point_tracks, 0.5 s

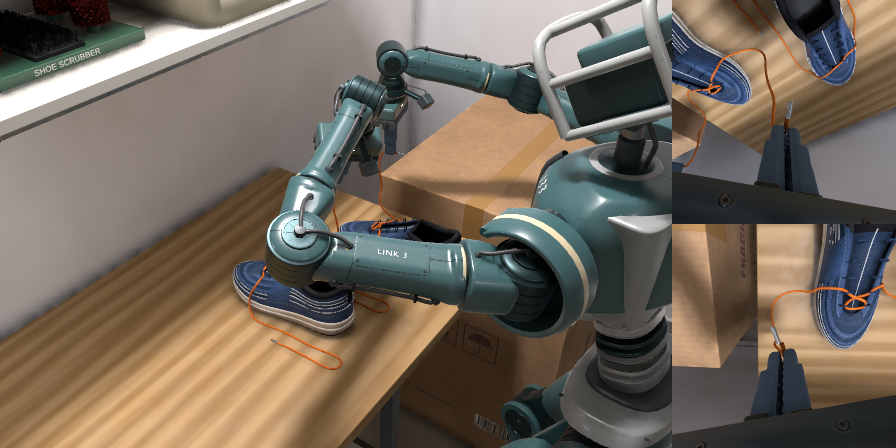R 123 -171 1468, 4 81 58, -36 55 -75, 2. L -1 -90 1219, -22 54 81, -97 -4 -23, 3. Base. Camera 919, -3 -82 -57
0: (390.1, 97.4, 1.399)
1: (391.1, 144.6, 1.477)
2: (388.2, 149.2, 1.460)
10: (349.8, 133.0, 1.121)
11: (328.6, 174.5, 1.216)
12: (340.4, 175.2, 1.222)
base: (0.000, 0.000, 0.000)

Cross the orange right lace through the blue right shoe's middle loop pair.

0: (380.3, 134.9, 1.363)
1: (383.7, 182.4, 1.437)
2: (376.5, 185.4, 1.428)
10: (328.5, 155.5, 1.219)
11: (328.3, 201.1, 1.307)
12: (338.1, 201.9, 1.303)
